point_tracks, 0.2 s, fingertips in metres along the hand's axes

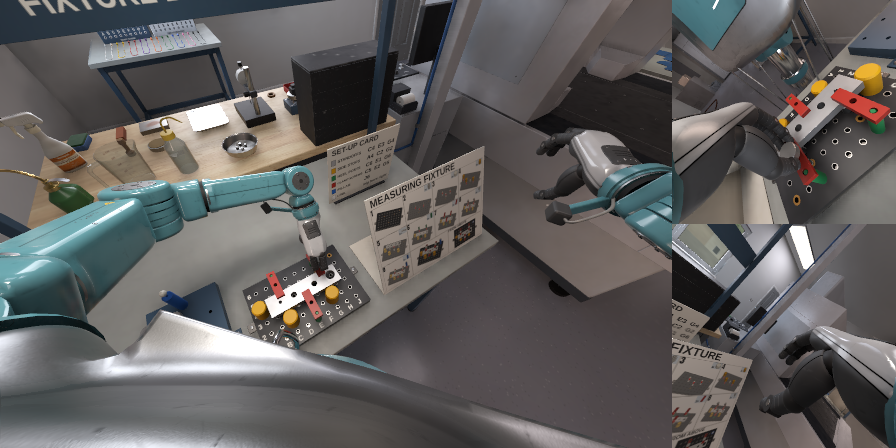R 378 -94 413, 14 6 99, 20 -98 3, 65, tips 15 6 125, 24 87 125, 7 87 126. L -58 97 625, 1 60 80, -45 -71 53, 22, tips 15 -29 125, 24 -65 126, 6 -65 125. Base. Head 14 53. Camera 660, 0 -60 -80
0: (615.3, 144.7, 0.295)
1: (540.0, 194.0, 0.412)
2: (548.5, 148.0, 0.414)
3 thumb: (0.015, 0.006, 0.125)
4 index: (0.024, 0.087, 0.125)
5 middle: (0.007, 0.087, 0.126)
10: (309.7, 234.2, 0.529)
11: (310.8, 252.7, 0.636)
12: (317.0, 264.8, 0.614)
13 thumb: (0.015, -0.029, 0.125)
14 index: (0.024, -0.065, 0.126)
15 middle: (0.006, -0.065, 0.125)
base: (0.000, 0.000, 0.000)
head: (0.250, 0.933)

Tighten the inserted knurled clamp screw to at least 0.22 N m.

0: (615.9, 144.8, 0.294)
1: (540.2, 194.2, 0.412)
2: (548.8, 147.8, 0.414)
4 index: (0.024, 0.086, 0.125)
10: (310.2, 234.6, 0.528)
11: (314.3, 254.7, 0.632)
12: (313.5, 263.6, 0.616)
13 thumb: (0.017, -0.047, 0.119)
14 index: (0.023, -0.056, 0.123)
15 middle: (0.006, -0.059, 0.123)
